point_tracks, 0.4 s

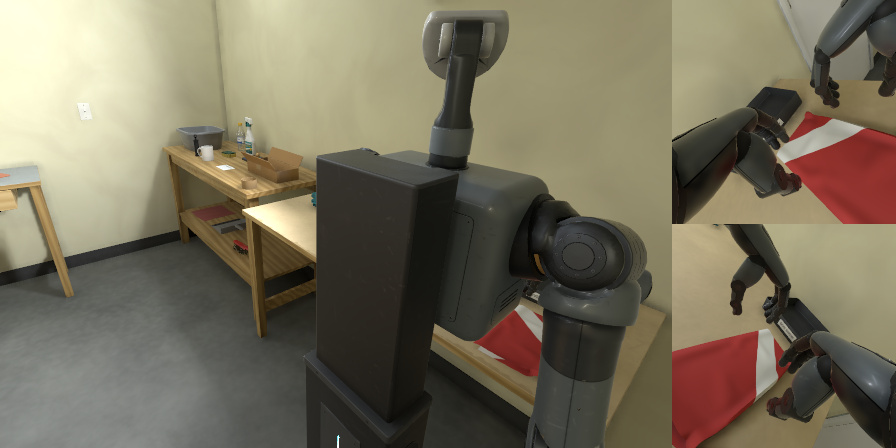R 558 240 844, -7 89 44, 40 -38 84, 49, tips 17 14 123, 27 79 124, 6 80 124, -16 80 121. L 499 186 966, 3 93 36, -97 12 -22, 50, tips 17 -14 124, 27 -80 124, 6 -80 125, -16 -80 121. Base. Camera 1448, 2 -92 -40
0: (585.8, 282.0, 0.791)
1: (568.9, 332.0, 0.816)
2: (564.4, 314.2, 0.873)
3: (0.017, 0.014, 0.123)
4: (0.027, 0.079, 0.124)
5: (0.006, 0.080, 0.124)
6: (-0.016, 0.080, 0.121)
10: (522.9, 251.1, 0.923)
11: (505.1, 292.5, 0.958)
12: (526.7, 288.5, 0.974)
13: (0.017, -0.014, 0.124)
14: (0.027, -0.080, 0.124)
15: (0.006, -0.080, 0.125)
16: (-0.016, -0.080, 0.121)
base: (0.000, 0.000, 0.000)

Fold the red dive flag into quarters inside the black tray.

0: (578.8, 285.0, 0.811)
1: (558.5, 332.0, 0.841)
2: (559.8, 315.9, 0.894)
10: (519.3, 260.2, 0.915)
11: (504.4, 303.3, 0.943)
12: (523.4, 296.8, 0.968)
13: (0.017, -0.013, 0.123)
15: (0.006, -0.080, 0.124)
